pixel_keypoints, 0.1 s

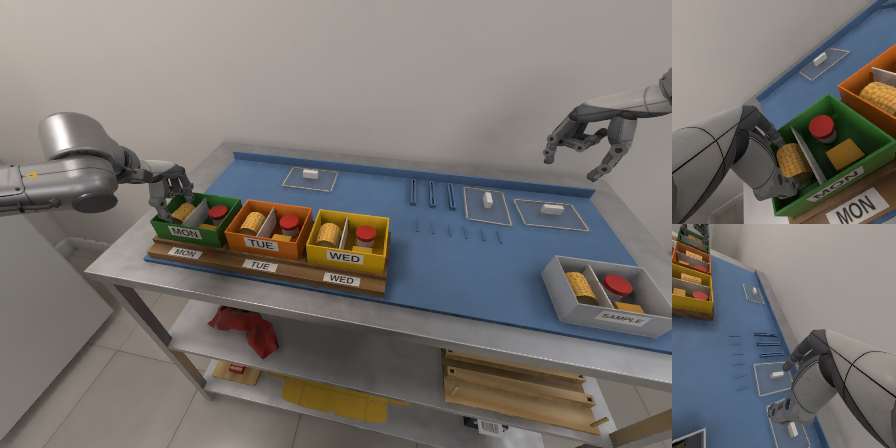R 424 -106 522, 0 74 67, -57 -55 61, 36, tips 13 15 134, 16 87 136, 7 47 80, -11 43 71. L -345 -32 643, 0 74 67, -21 65 -73, 30, tips 13 -18 134, 17 -79 136, 7 -48 68, -11 -47 60. Base. Head 0 42. Camera 487, 0 -74 -67

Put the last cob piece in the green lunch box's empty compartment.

R775308500748420503718402497t500500500i500500500m500500500r500500500 L323405500337489496353466504t500503500i500498500m500500500r500500500 B500500500
